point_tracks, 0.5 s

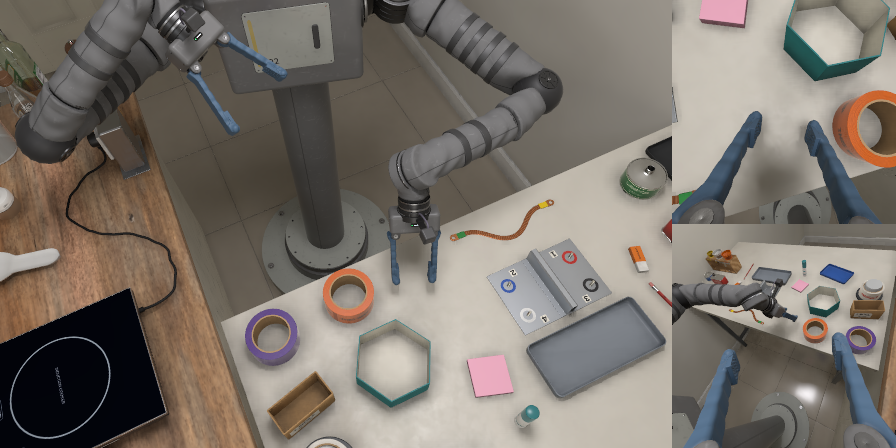R -141 -219 947, 70 64 32, -56 77 -32, 124. L 167 109 1146, 7 85 51, -100 6 4, 60. Camera 1115, -7 -50 -87
0: (202.9, 49.4, 0.909)
1: (279.3, 72.3, 0.970)
2: (230.3, 128.5, 0.924)
10: (412.9, 226.1, 1.085)
11: (394.2, 274.8, 1.148)
12: (431.4, 272.6, 1.145)

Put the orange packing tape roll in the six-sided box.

10: (413.9, 218.2, 1.057)
11: (394.6, 268.5, 1.120)
12: (432.8, 266.3, 1.117)
